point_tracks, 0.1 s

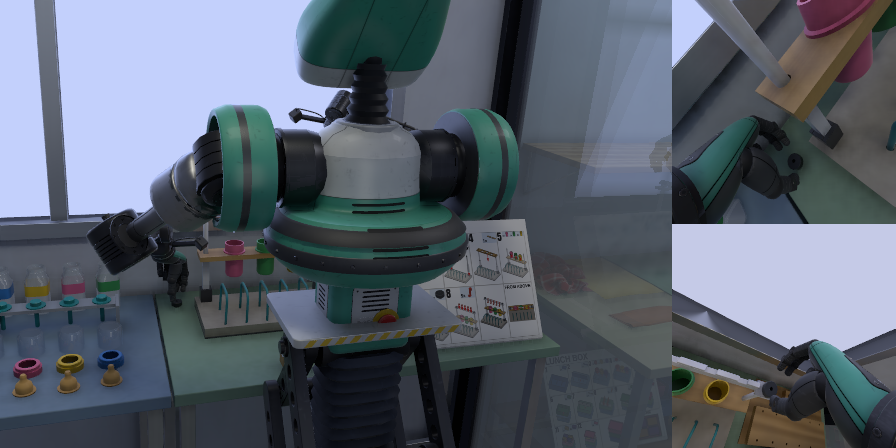R -29 -118 1648, -5 95 32, -13 -32 94, 38, tips 15 20 125, 24 74 126, 7 74 125, -10 40 66, -22 39 59. L -404 171 1641, -7 95 31, -6 31 -95, 44, tips 15 -17 124, 24 -76 125, 6 -76 125, -10 -40 67, -21 -39 60. Base. Camera 724, 6 -95 -31
0: (326.0, 129.6, 1.610)
1: (325.0, 179.4, 1.620)
2: (322.5, 173.6, 1.675)
3: (0.015, 0.020, 0.125)
4: (0.024, 0.074, 0.126)
5: (0.007, 0.074, 0.125)
6: (-0.010, 0.040, 0.066)
7: (-0.022, 0.039, 0.059)
10: (174.9, 246.2, 1.603)
11: (171.7, 295.9, 1.610)
12: (179.0, 285.6, 1.671)
13: (0.015, -0.017, 0.124)
14: (0.024, -0.076, 0.125)
15: (0.006, -0.076, 0.125)
16: (-0.010, -0.040, 0.067)
17: (-0.021, -0.039, 0.060)
base: (0.000, 0.000, 0.000)

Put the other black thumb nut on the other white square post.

0: (326.0, 129.6, 1.610)
1: (325.0, 179.4, 1.620)
2: (322.4, 173.6, 1.675)
5: (0.006, 0.074, 0.125)
7: (-0.021, 0.038, 0.059)
10: (174.9, 250.0, 1.608)
11: (171.9, 299.4, 1.615)
12: (178.8, 289.2, 1.675)
13: (0.015, -0.018, 0.124)
14: (0.024, -0.075, 0.125)
15: (0.006, -0.077, 0.125)
16: (-0.010, -0.040, 0.066)
17: (-0.021, -0.039, 0.059)
